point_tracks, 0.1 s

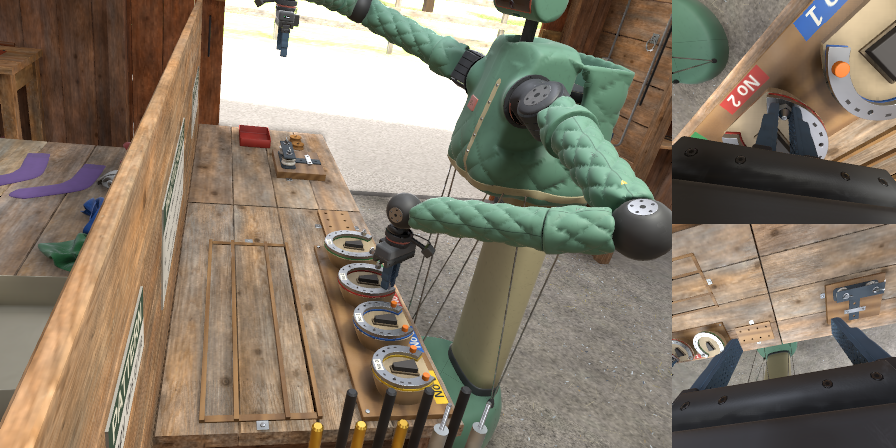R -177 -568 1737, -15 88 45, -19 -47 86, 110. L 135 152 1382, -15 88 44, -71 22 -67, 14. Base. Camera 1664, 15 -88 -44
0: (284.5, 9.2, 1.684)
1: (282.8, 52.2, 1.681)
2: (278.6, 44.8, 1.793)
10: (396.3, 241.5, 1.329)
11: (382.8, 283.7, 1.370)
12: (391.3, 279.9, 1.393)
base: (0.000, 0.000, 0.000)

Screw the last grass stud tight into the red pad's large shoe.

0: (284.5, 9.2, 1.683)
1: (282.8, 52.1, 1.681)
2: (278.6, 44.8, 1.793)
10: (396.6, 241.8, 1.329)
11: (382.0, 282.2, 1.378)
12: (392.6, 281.8, 1.387)
